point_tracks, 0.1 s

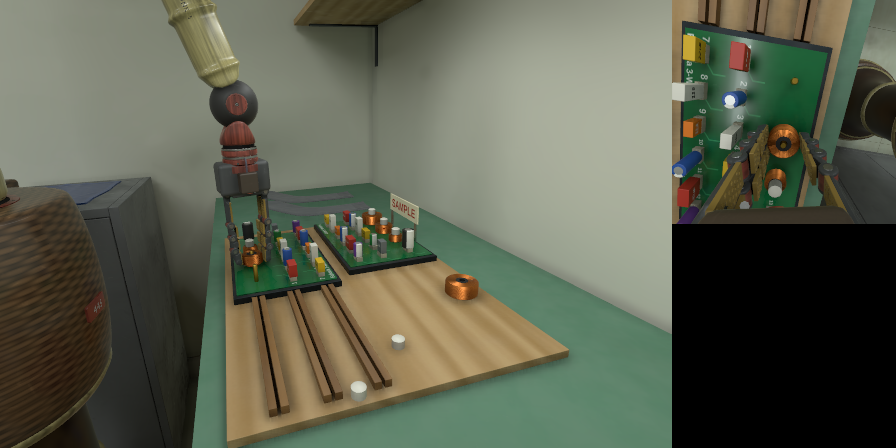R -169 54 723, 3 95 31, -88 18 -45, 40. Camera 325, -4 -95 -31
0: (243.3, 191.3, 0.685)
1: (264.5, 247.1, 0.736)
2: (235.2, 253.5, 0.710)

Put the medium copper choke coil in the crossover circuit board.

0: (243.4, 193.6, 0.687)
1: (260.6, 250.0, 0.734)
2: (239.8, 254.6, 0.715)
